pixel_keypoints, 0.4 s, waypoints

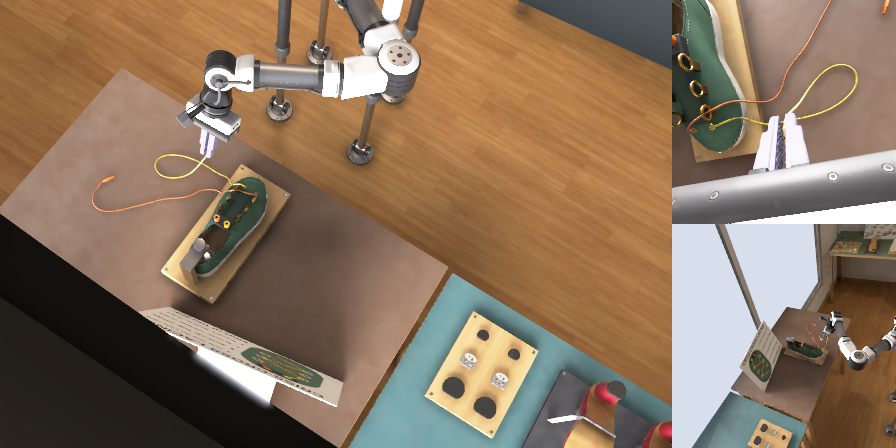R -287 -166 1733, -24 65 72, -85 -49 16, 5. Base. Camera 1699, 8 -35 -93

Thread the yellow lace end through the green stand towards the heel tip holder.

R394335502376396495372387496
